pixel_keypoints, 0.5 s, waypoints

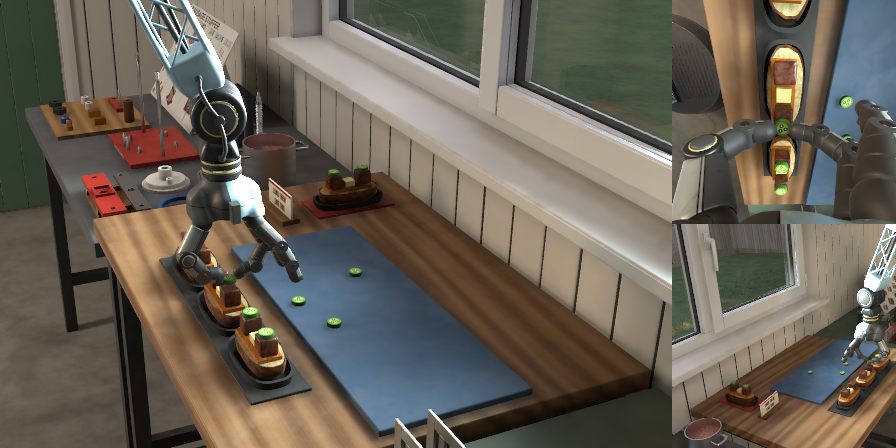R -168 84 1518, 2 90 43, 92 -19 35, 15, tips 0 -22 158, 30 100 174, 0 16 160, -30 100 174. Base. Camera 800, 0 -91 -42

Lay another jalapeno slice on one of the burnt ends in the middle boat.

R391486504383592504407584505t500498500i500500499m500502500r500500500 B500500500
